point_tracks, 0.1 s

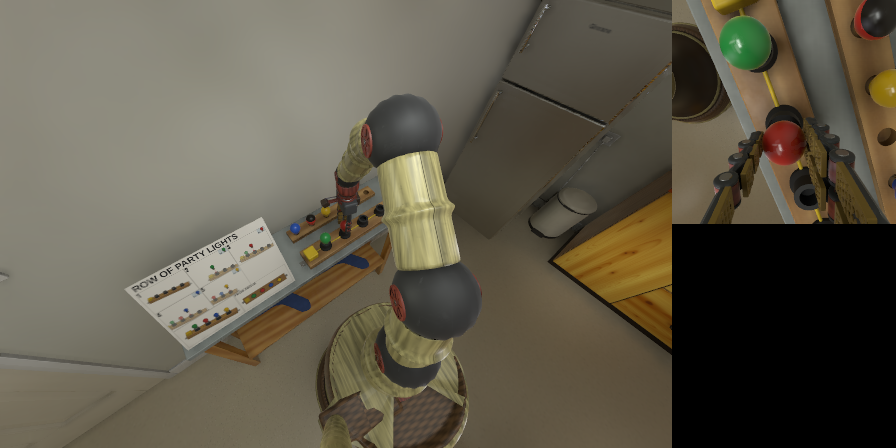R 38 1 989, 0 56 83, -32 -78 53, 42. Camera 923, 0 -56 -83
0: (345.3, 205.0, 0.889)
1: (347.0, 229.4, 0.972)
2: (341.8, 217.5, 1.005)

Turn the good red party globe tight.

0: (345.3, 205.1, 0.890)
1: (343.3, 229.2, 0.974)
2: (345.2, 217.5, 1.006)
